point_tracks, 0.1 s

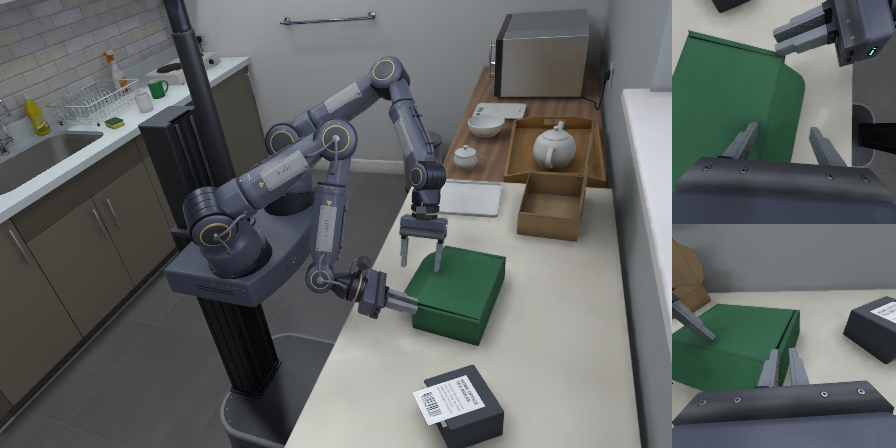R 177 189 1143, 95 30 4, -15 58 -80, 14. L 215 102 1250, -5 98 18, -93 -11 35, 74. Base. Camera 899, -14 -82 -55
0: (361.9, 288.9, 1.139)
1: (411.1, 299.3, 1.157)
2: (410.7, 309.6, 1.130)
10: (423.4, 216.7, 1.229)
11: (401.4, 260.5, 1.267)
12: (437.8, 265.8, 1.234)
base: (0.000, 0.000, 0.000)

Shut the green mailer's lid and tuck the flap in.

0: (362.2, 289.8, 1.142)
1: (410.8, 300.9, 1.161)
2: (410.4, 311.2, 1.134)
10: (424.9, 220.5, 1.234)
11: (401.4, 263.4, 1.271)
12: (437.7, 269.7, 1.240)
